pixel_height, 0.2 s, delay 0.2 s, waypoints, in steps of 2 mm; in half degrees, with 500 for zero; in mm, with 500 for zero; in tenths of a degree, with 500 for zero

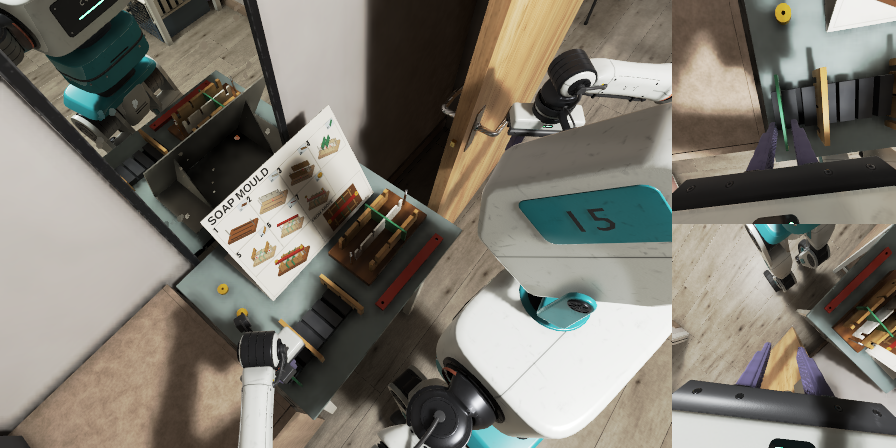R 377 771 543, 0 100 0, -99 0 11, 48. L -165 950 120, 0 100 0, 65 0 76, 26. Base. Camera 1856, -5 89 46, 100 5 0

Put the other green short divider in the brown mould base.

L286371444500500501500 B499500500
